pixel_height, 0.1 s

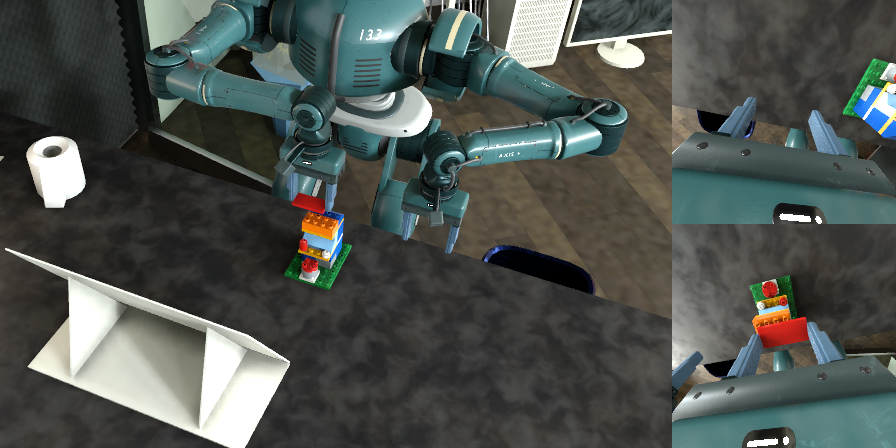R -3 1001 1082, 0 100 0, -93 0 36, 63. L 221 1047 1030, 0 100 -1, -93 0 36, 74. Base. Camera 1169, 3 70 71, 100 -4 0

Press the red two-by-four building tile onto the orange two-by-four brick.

R320206150500500499490 L427238122 B500500500
